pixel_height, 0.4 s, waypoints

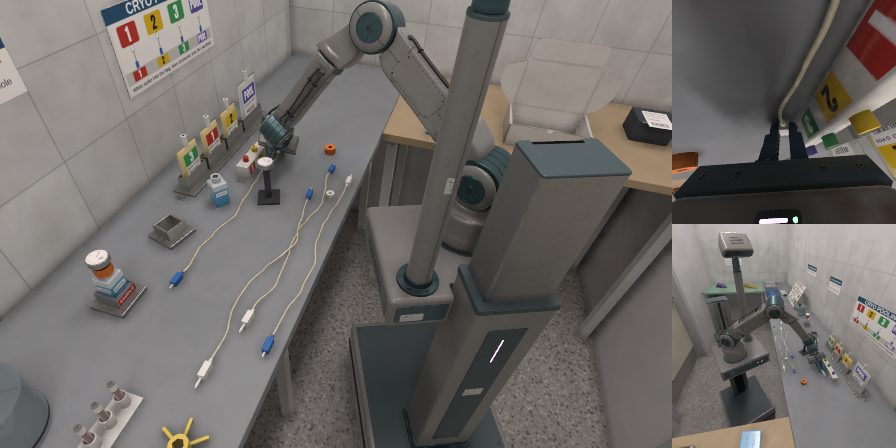R -155 692 1076, -9 70 71, -97 -22 10, 13. Base. Camera 711, 2 69 73, 100 -3 0

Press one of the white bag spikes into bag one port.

R279145024500500500487 B500500500
